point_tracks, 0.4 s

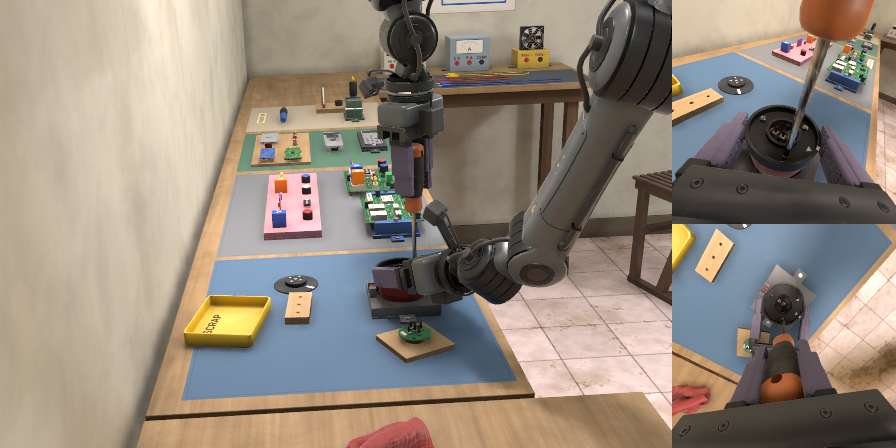R 112 -59 1185, 7 94 33, 66 -29 70, 33. L 105 70 1248, -47 4 88, 86 -20 46, 81. Base. Camera 544, -4 -94 -33
0: (409.4, 99.7, 1.145)
1: (401.3, 186.9, 1.166)
2: (423.0, 177.5, 1.203)
10: (450.5, 269.4, 1.142)
11: (430.7, 261.4, 1.272)
12: (376.2, 276.6, 1.225)
base: (0.000, 0.000, 0.000)

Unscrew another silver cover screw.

0: (411.2, 102.6, 1.146)
1: (417.4, 188.5, 1.168)
2: (409.2, 180.8, 1.205)
10: (450.6, 269.4, 1.143)
11: (428.4, 261.9, 1.270)
12: (378.7, 275.9, 1.227)
